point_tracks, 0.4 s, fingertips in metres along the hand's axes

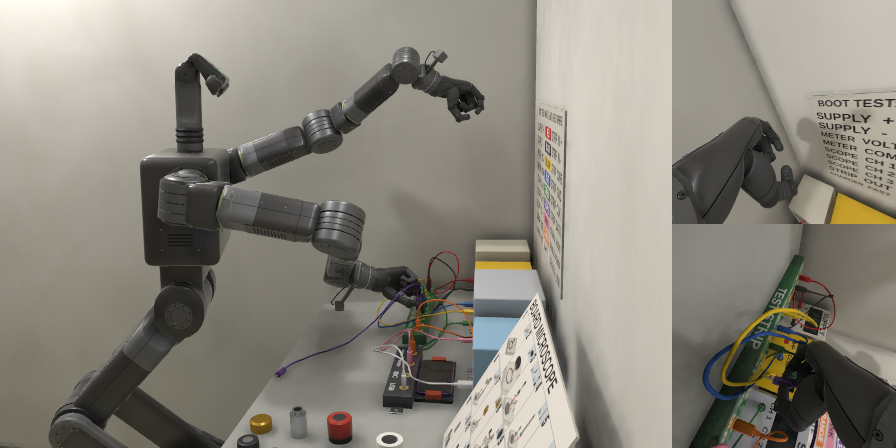R 212 197 1517, 78 48 -41, 55 -21 81, 1, tips 17 35 106, 19 57 107, 7 45 62, -10 43 55, -22 42 51. L 350 -268 1555, 47 88 6, -76 45 -47, 12, tips 17 -28 106, 17 -67 108, 6 -43 74, -10 -40 66, -22 -39 59. Base. Camera 1339, -5 -98 -21
0: (381.4, 277.8, 1.566)
1: (418.9, 304.0, 1.509)
2: (422.5, 301.4, 1.526)
3 thumb: (0.017, 0.035, 0.106)
4 index: (0.019, 0.057, 0.107)
5 middle: (0.007, 0.045, 0.062)
6 ring: (-0.010, 0.043, 0.055)
7 little: (-0.022, 0.042, 0.051)
10: (451.1, 75.3, 1.548)
11: (468.7, 119.9, 1.548)
12: (477.1, 115.3, 1.563)
13 thumb: (0.017, -0.028, 0.106)
14 index: (0.017, -0.067, 0.108)
15 middle: (0.006, -0.043, 0.074)
16 ring: (-0.010, -0.040, 0.066)
17 little: (-0.022, -0.039, 0.059)
base: (0.000, 0.000, 0.000)

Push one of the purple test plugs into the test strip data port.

0: (383.6, 282.9, 1.540)
1: (421.8, 309.8, 1.483)
2: (425.4, 307.1, 1.500)
3 thumb: (0.018, 0.043, 0.102)
4 index: (0.020, 0.050, 0.104)
5 middle: (0.007, 0.044, 0.063)
7 little: (-0.021, 0.041, 0.051)
10: (451.1, 75.2, 1.547)
11: (468.8, 119.8, 1.547)
12: (477.1, 115.2, 1.562)
14 index: (0.017, -0.066, 0.108)
17 little: (-0.021, -0.039, 0.059)
